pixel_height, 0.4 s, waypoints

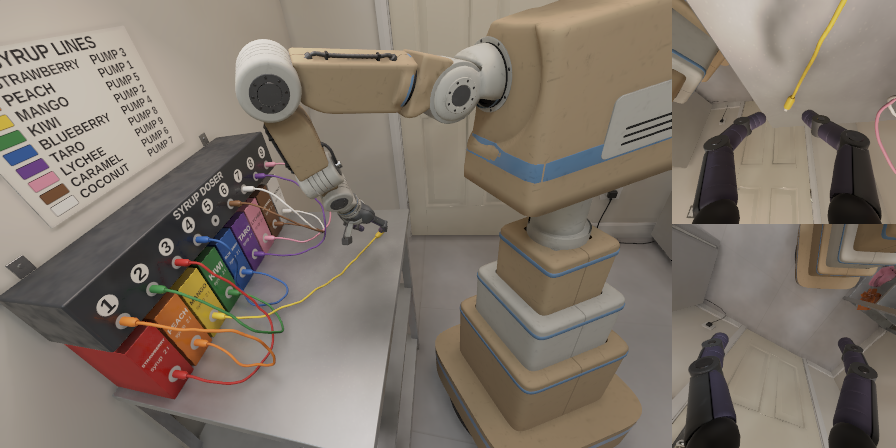R 696 324 955, 0 100 0, -97 0 -25, 126, tips 0 -74 146, 0 74 147. L -18 521 690, 24 85 48, -91 3 41, 42, tips 0 29 146, 0 -29 147. Base. Camera 609, -13 57 81, 98 22 0

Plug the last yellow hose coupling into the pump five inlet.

R601072285 L376223061508526500499t500500500i500500500 B500500500
